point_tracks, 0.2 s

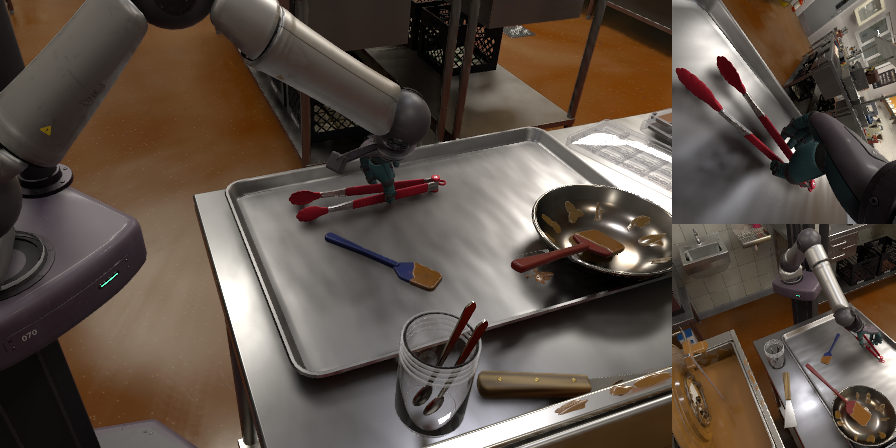R 85 -59 1042, 25 68 68, -40 -57 72, 29, tips 17 28 125, 23 73 125, 3 71 123, -12 76 122, -29 84 109. Camera 611, 1 -79 -61
0: (369.3, 134.6, 0.960)
1: (390.7, 196.5, 1.024)
2: (377.8, 181.4, 1.059)
3: (0.017, 0.028, 0.125)
4: (0.023, 0.073, 0.125)
5: (0.003, 0.071, 0.123)
6: (-0.012, 0.076, 0.122)
7: (-0.029, 0.084, 0.109)

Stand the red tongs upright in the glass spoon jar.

0: (369.3, 134.5, 0.960)
1: (386.7, 191.9, 1.035)
2: (381.5, 185.7, 1.049)
3: (0.020, 0.056, 0.117)
4: (0.023, 0.058, 0.121)
5: (0.004, 0.058, 0.117)
7: (-0.028, 0.079, 0.109)
